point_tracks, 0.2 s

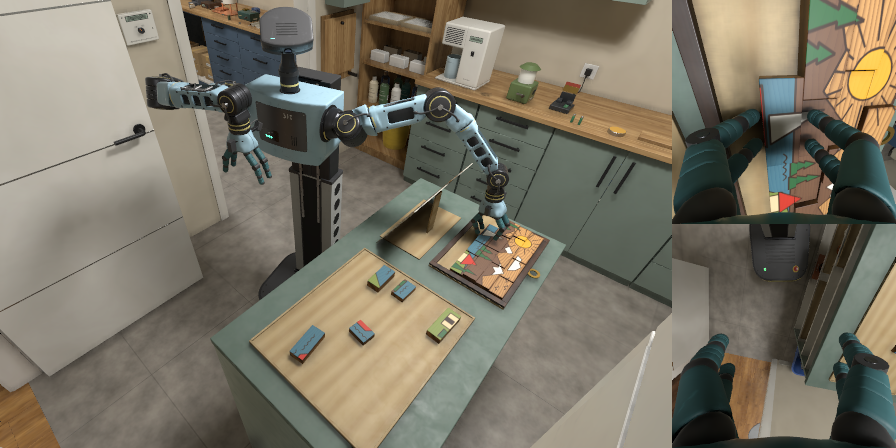R -267 -158 1105, -2 75 66, 89 32 -33, 112, tips 19 -66 131, 19 66 131, -19 66 131, -19 -66 131. L 545 27 1314, 11 83 55, 72 31 -62, 49, tips 19 32 131, 19 -33 131, -19 -33 131, -19 32 131. Base. Camera 1787, 2 -75 -66
0: (239.8, 133.8, 1.026)
1: (228.4, 164.4, 1.127)
2: (264.0, 176.3, 1.084)
3: (0.019, -0.066, 0.131)
4: (0.019, 0.066, 0.131)
5: (-0.019, 0.066, 0.131)
6: (-0.019, -0.066, 0.131)
10: (492.4, 201.5, 1.248)
11: (497.7, 233.7, 1.293)
12: (478.9, 227.4, 1.335)
13: (0.019, 0.032, 0.131)
14: (0.019, -0.033, 0.131)
15: (-0.019, -0.033, 0.131)
16: (-0.019, 0.032, 0.131)
base: (0.000, 0.000, 0.000)

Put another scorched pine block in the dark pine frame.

0: (239.7, 133.8, 1.026)
1: (228.3, 164.4, 1.127)
2: (263.9, 176.2, 1.084)
10: (493.2, 199.3, 1.224)
11: (498.6, 232.2, 1.269)
12: (479.4, 225.9, 1.311)
15: (-0.019, -0.032, 0.131)
16: (-0.019, 0.033, 0.131)
